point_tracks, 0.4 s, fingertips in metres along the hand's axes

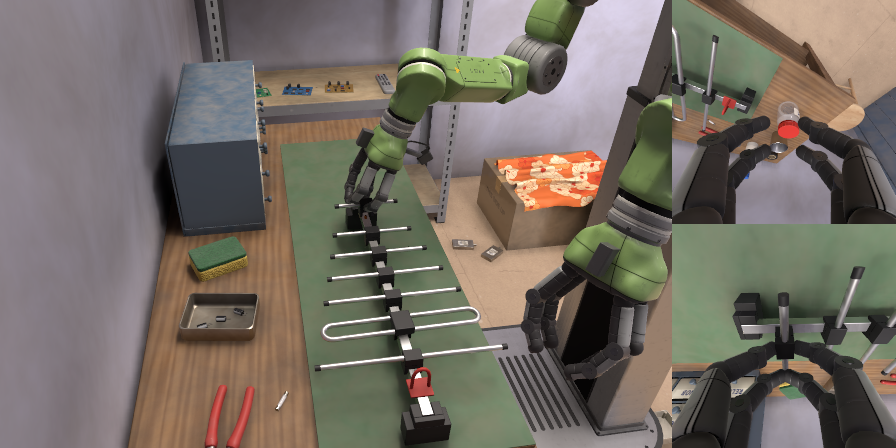R 42 -47 1055, -40 78 48, 15 57 -81, 13, tips 18 -13 145, 18 16 145, -18 5 145, -18 -3 145. L 248 140 614, -34 88 33, 59 47 -65, 30, tips 19 23 147, 18 -23 146, -18 -22 146, -18 22 146. Base. Camera 683, -1 -81 -58
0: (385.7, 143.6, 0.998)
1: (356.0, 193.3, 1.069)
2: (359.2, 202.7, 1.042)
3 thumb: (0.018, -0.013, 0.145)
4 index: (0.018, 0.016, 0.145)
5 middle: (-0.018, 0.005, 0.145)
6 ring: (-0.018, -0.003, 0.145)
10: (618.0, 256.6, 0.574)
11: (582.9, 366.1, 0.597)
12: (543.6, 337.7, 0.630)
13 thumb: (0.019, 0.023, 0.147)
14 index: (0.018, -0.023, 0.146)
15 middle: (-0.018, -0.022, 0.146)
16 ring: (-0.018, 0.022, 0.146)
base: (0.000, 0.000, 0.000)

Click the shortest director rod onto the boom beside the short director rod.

0: (386.7, 149.4, 1.008)
1: (356.5, 200.2, 1.072)
2: (358.7, 205.9, 1.055)
3 thumb: (0.018, 0.022, 0.122)
4 index: (0.019, -0.034, 0.105)
5 middle: (-0.018, -0.042, 0.100)
6 ring: (-0.018, 0.043, 0.099)
10: (618.1, 256.5, 0.574)
11: (583.2, 366.0, 0.597)
12: (543.6, 337.5, 0.630)
15 middle: (-0.018, -0.023, 0.146)
16 ring: (-0.018, 0.023, 0.146)
